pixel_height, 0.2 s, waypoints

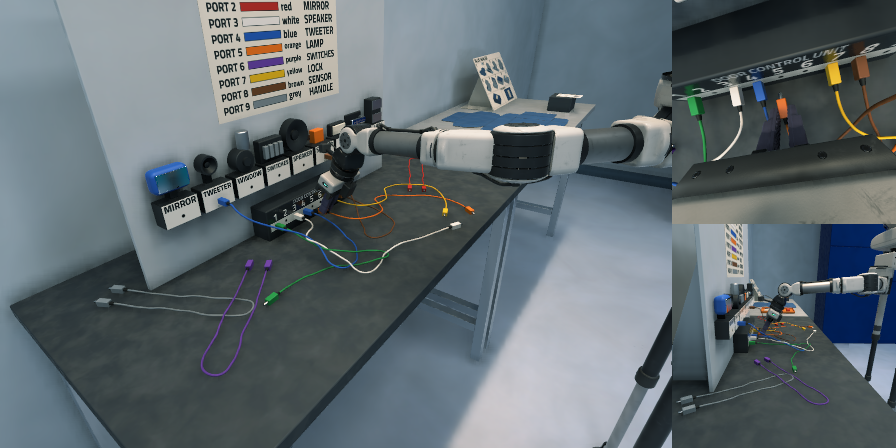R -44 446 938, -37 89 29, 62 0 78, 12. Base. Camera 497, -2 47 88, 100 4 0

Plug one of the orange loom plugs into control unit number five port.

R324205050500500500488 B500500500
